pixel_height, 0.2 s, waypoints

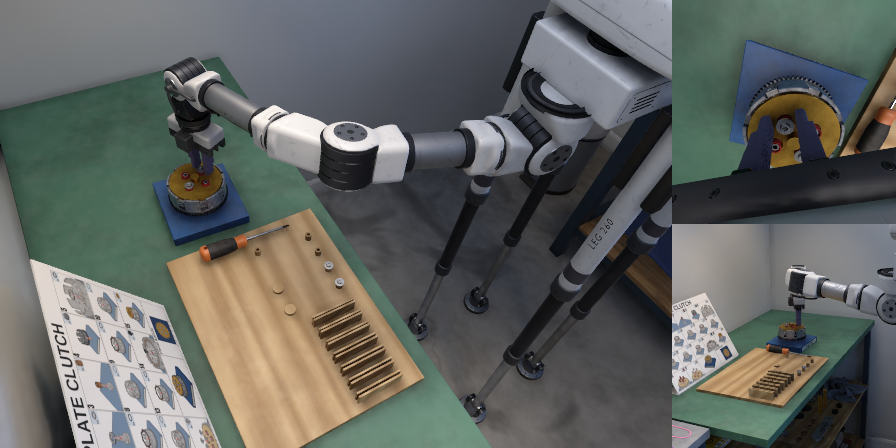R -236 826 806, 0 100 0, 84 0 -55, 26. Base. Camera 933, 5 78 62, 100 -7 0

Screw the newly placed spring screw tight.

R200164108500441500500 B500500500
